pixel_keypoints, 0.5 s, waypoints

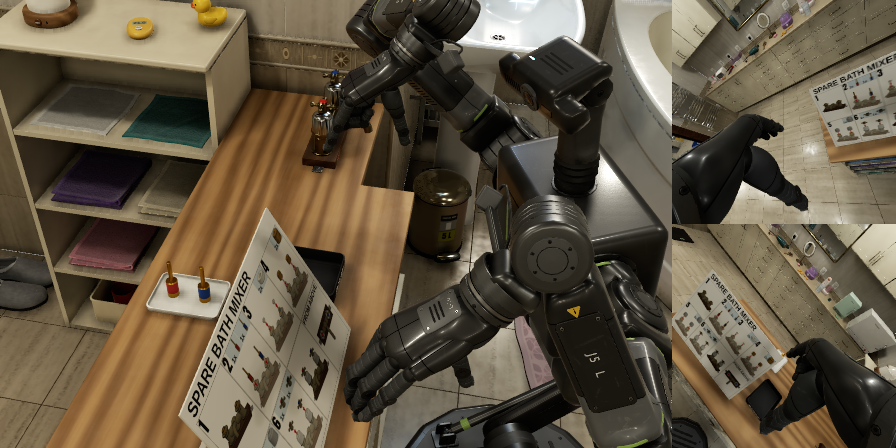R 45 -123 1125, -2 77 64, -99 9 -14, 71, tips 15 -12 123, 15 105 124, 6 44 75, -10 40 67, -21 39 61. L 78 166 782, -2 77 64, 99 -9 14, 96, tips 15 12 123, 21 -106 124, 4 -106 125, -13 -107 122, -28 -104 102. Base. Camera 1838, 2 -77 -64

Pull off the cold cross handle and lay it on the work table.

R529253559544357551506357559t500521502i500476502m500500500r500500499l501500499 L584616500 B500500500
